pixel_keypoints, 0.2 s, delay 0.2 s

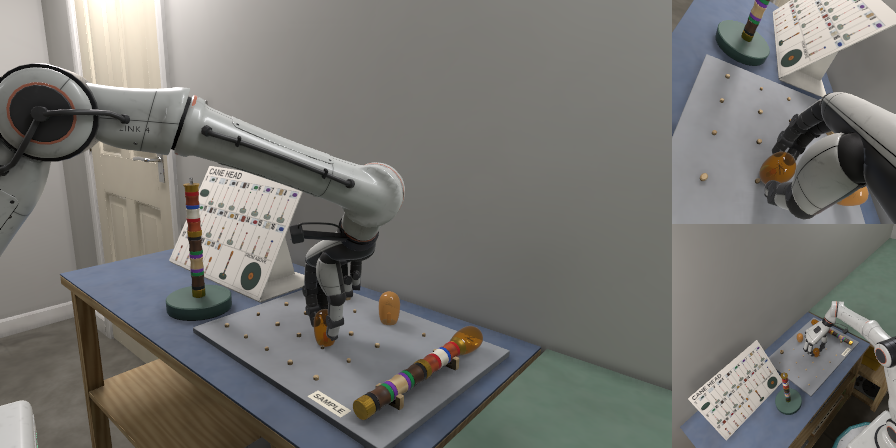R -17 178 855, -1 97 23, -36 -22 91, 34, tips 21 38 177, 34 94 178, 9 92 178, -14 58 91, -30 56 82. Base. Camera 429, 0 -97 -24

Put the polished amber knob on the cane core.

R490547500493648508486635492t501519495i499489497m499491497r500501494l501501496 B500500500
